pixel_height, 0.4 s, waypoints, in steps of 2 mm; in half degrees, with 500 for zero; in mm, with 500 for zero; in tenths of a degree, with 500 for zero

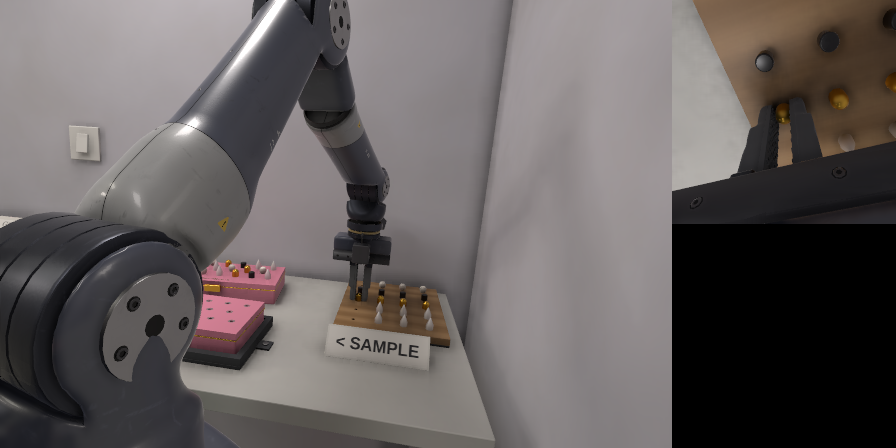R 65 283 723, 0 100 1, 99 0 -17, 13. Base. Camera 1174, 1 19 98, 100 -6 0

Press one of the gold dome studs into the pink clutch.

R358288450500500500487 B500500500
